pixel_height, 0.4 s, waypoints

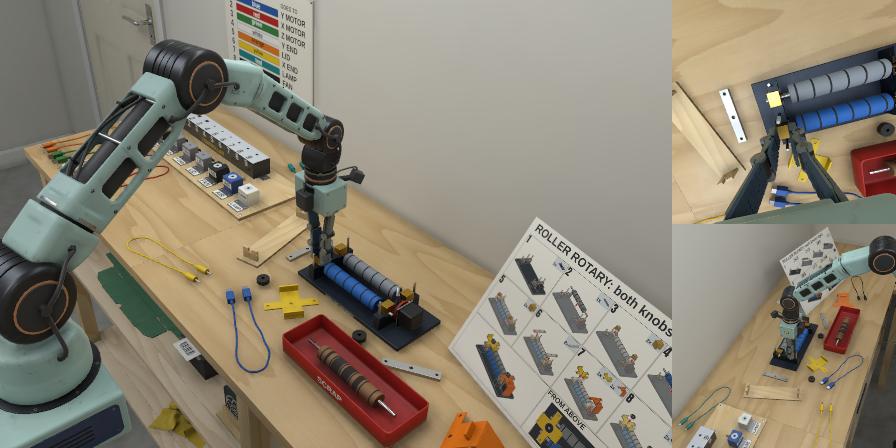R -15 817 1106, 1 100 0, 65 0 -76, 17. Base. Camera 888, 1 56 83, 100 -2 0

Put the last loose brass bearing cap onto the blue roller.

R320251070500499500515 B500500500
